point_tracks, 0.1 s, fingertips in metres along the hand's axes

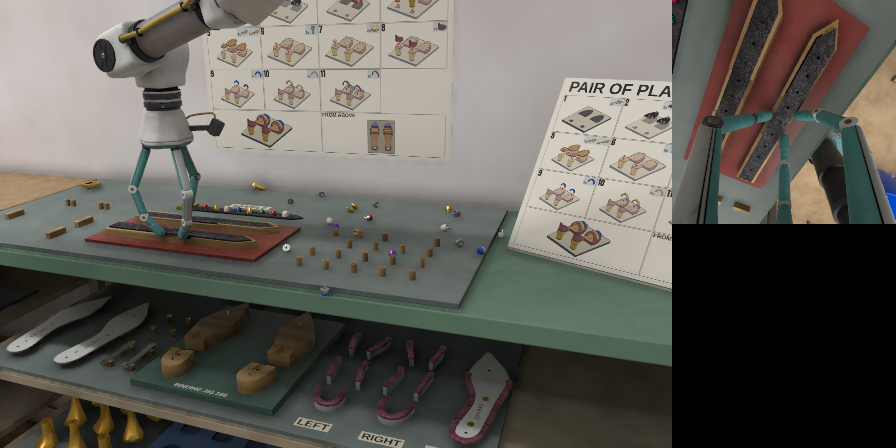R -272 8 1074, 2 95 31, -40 29 -87, 38, tips 0 -27 200, 22 12 199, -20 13 199. Base. Camera 361, -3 -95 -30
0: (167.7, 158.4, 1.038)
1: (185.2, 222.9, 1.100)
2: (164.0, 233.1, 1.049)
3 thumb: (0.000, -0.027, 0.200)
4 index: (0.022, 0.012, 0.199)
5 middle: (-0.020, 0.013, 0.199)
base: (0.000, 0.000, 0.000)

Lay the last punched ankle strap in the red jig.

0: (167.7, 158.4, 1.038)
1: (186.2, 222.4, 1.102)
2: (162.9, 233.6, 1.046)
3 thumb: (0.000, -0.030, 0.200)
4 index: (0.025, 0.014, 0.199)
5 middle: (-0.023, 0.014, 0.199)
